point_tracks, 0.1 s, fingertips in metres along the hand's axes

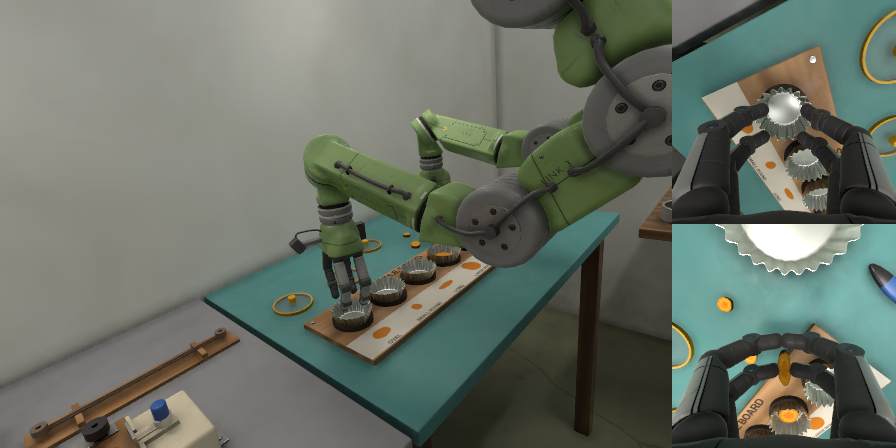R 278 -13 1068, 17 92 36, 97 -9 -22, 0, tips 19 -8 131, 18 5 131, -18 13 131, -18 -14 130. L 24 134 720, 15 94 30, -32 -24 91, 34, tips 19 26 147, 18 -25 147, -18 -25 147, -18 25 146. Base. Camera 413, -15 -94 -30
0: (431.3, 177.1, 1.024)
1: (430.8, 218.7, 1.070)
2: (438.2, 218.1, 1.066)
3 thumb: (0.019, -0.008, 0.131)
4 index: (0.018, 0.005, 0.131)
5 middle: (-0.018, 0.013, 0.131)
6 ring: (-0.018, -0.014, 0.130)
10: (338.2, 234.5, 0.683)
11: (342.7, 288.2, 0.744)
12: (353.0, 300.1, 0.695)
13 thumb: (0.019, 0.026, 0.147)
14 index: (0.018, -0.025, 0.147)
15 middle: (-0.018, -0.025, 0.147)
16 ring: (-0.018, 0.025, 0.146)
base: (0.000, 0.000, 0.000)

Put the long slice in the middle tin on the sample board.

0: (427.1, 182.0, 0.979)
1: (426.9, 225.3, 1.024)
2: (434.6, 224.6, 1.020)
3 thumb: (0.019, -0.006, 0.129)
4 index: (0.018, 0.001, 0.129)
5 middle: (-0.018, 0.011, 0.129)
6 ring: (-0.018, -0.010, 0.129)
10: (338.2, 234.5, 0.683)
11: (342.7, 288.1, 0.745)
12: (353.0, 300.1, 0.695)
16 ring: (-0.018, 0.025, 0.147)
